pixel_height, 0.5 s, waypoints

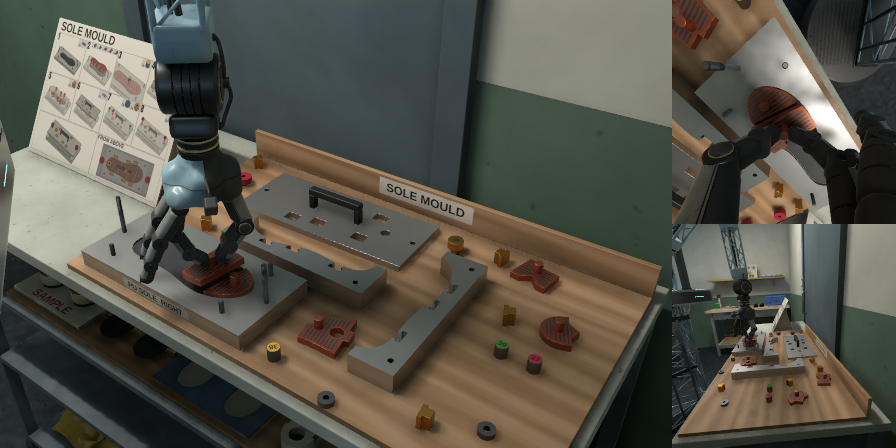R -196 637 890, 0 100 0, -97 0 -24, 7, tips 0 -16 175, 30 99 175, 0 14 177, -30 99 175. Base. Camera 729, 0 55 84, 100 0 0

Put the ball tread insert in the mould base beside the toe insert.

R212253089501499503493t500522490i500500500m500467482r500500500 B500500500
